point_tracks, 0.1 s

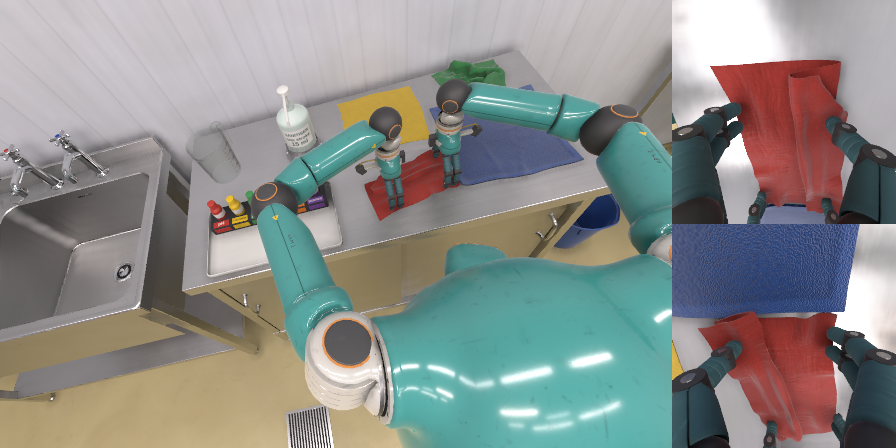R 299 -158 907, 18 52 84, 17 82 -54, 94, tips 0 -56 146, 12 55 147, -12 55 147. L 151 -97 902, 19 51 84, -18 -82 54, 94, tips 0 56 146, 12 -55 147, -12 -55 147. Base. Camera 1665, -18 -50 -85
0: (446.5, 134.5, 0.807)
1: (434.9, 152.2, 0.938)
2: (449.3, 181.8, 0.876)
3: (0.000, -0.056, 0.146)
4: (0.012, 0.055, 0.147)
5: (-0.012, 0.055, 0.147)
10: (387.1, 158.7, 0.802)
11: (383.9, 173.0, 0.933)
12: (395.0, 204.2, 0.872)
13: (0.000, 0.056, 0.146)
14: (0.012, -0.055, 0.147)
15: (-0.012, -0.055, 0.147)
base: (0.000, 0.000, 0.000)

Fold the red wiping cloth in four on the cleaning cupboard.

0: (446.1, 135.0, 0.809)
1: (434.1, 151.7, 0.942)
2: (449.5, 183.3, 0.876)
3: (0.000, -0.060, 0.146)
4: (0.012, 0.059, 0.147)
5: (-0.012, 0.059, 0.147)
10: (387.0, 159.1, 0.803)
11: (383.5, 172.4, 0.936)
12: (395.4, 205.6, 0.870)
13: (0.000, 0.060, 0.146)
14: (0.012, -0.059, 0.147)
15: (-0.012, -0.059, 0.147)
